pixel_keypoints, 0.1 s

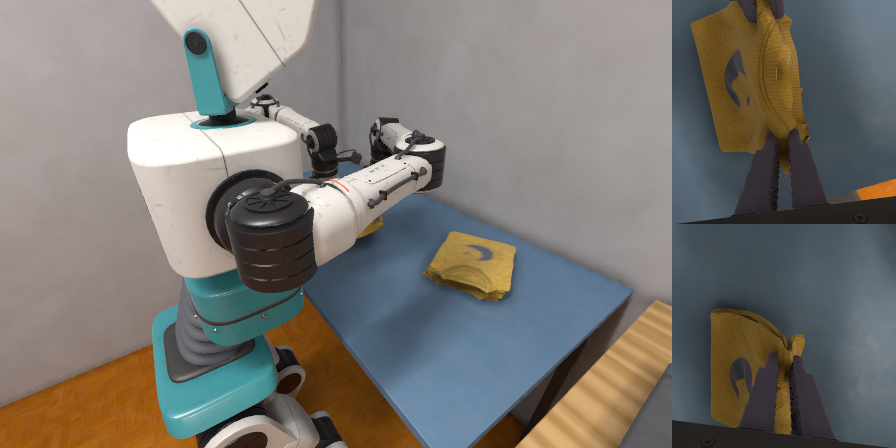R 117 -27 928, -7 85 52, 34 51 -79, 12. L -12 0 891, 9 82 57, 34 52 -79, 11. Base. Camera 555, -4 -87 -50

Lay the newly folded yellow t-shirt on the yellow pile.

R542428498534481495538485503 L490443497496499502493494494 B500500500
